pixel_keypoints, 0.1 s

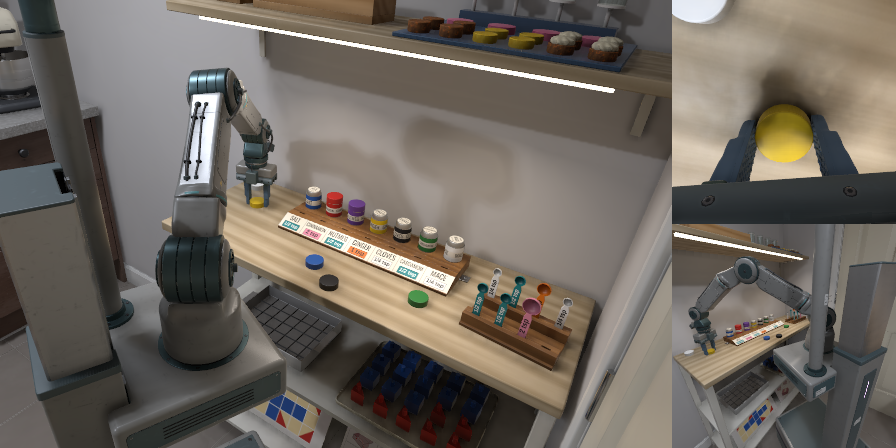R -237 -69 1463, -5 86 51, 97 17 -19, 45. Base. Camera 1544, 6 -86 -50

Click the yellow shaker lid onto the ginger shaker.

R420408499413461498429465499 B500500500
